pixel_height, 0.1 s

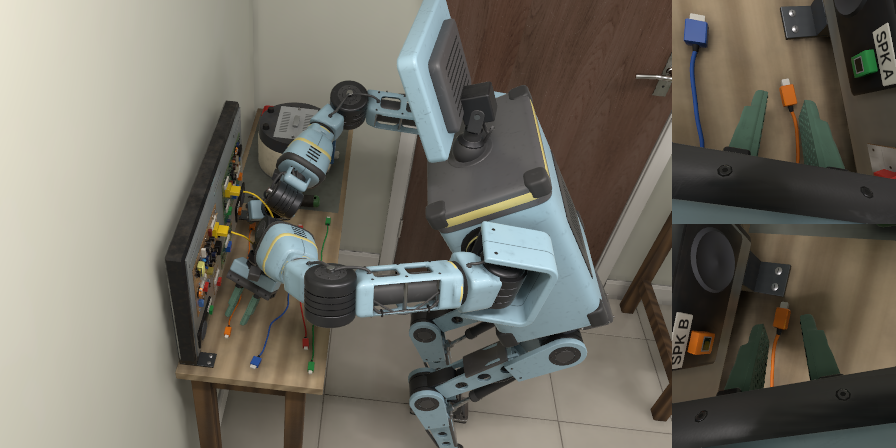R -121 1199 1287, -34 79 51, 92 18 34, 30. L -142 1200 962, -37 80 -48, -88 -14 46, 30. Base. Camera 1248, 5 68 73, 100 -7 0

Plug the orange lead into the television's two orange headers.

R257218045 L235315044500500500500
